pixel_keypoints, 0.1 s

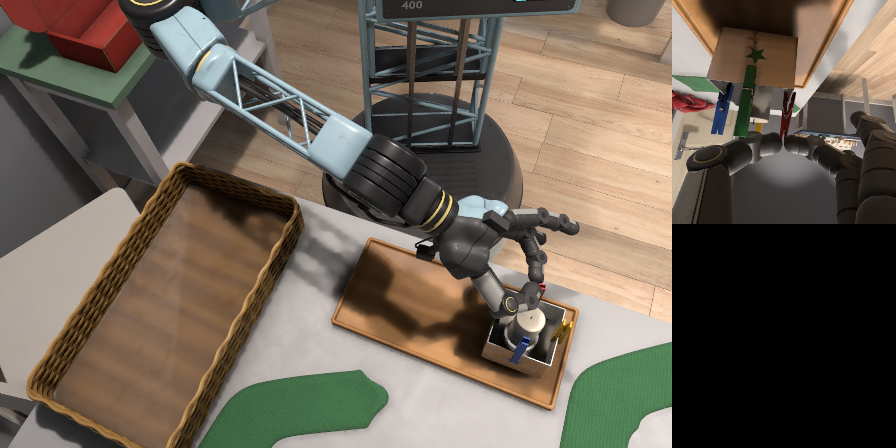R 285 86 799, 81 53 26, 37 -80 48, 1, tips 0 -14 158, 30 95 176, 0 10 159, -30 95 177. Camera 889, -9 -49 -87

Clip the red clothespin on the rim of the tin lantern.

R637523500698600499701577501t500499500i500501500m500500499r500500500
